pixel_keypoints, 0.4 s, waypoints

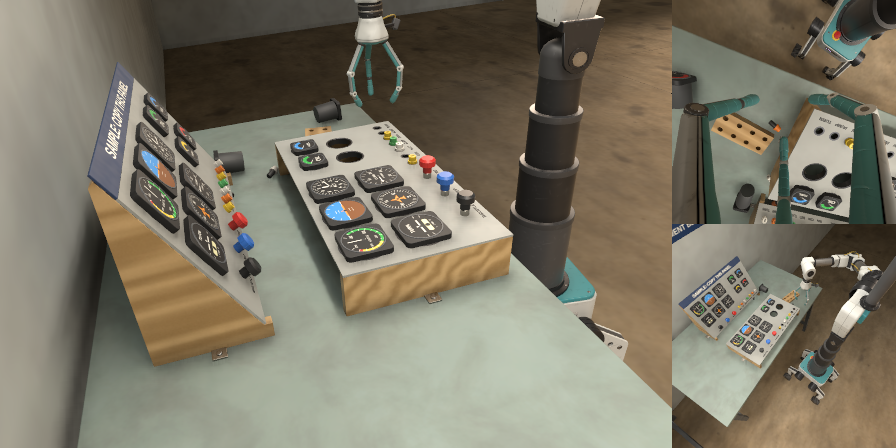R 100 -332 1386, 8 84 53, 13 52 -85, 85, tips 0 -49 199, 42 24 200, -42 24 200. Base. Camera 1392, -8 -85 -53

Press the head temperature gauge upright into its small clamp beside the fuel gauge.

R535241500533300502542321498t500500500i500500500m500500499 B514486404
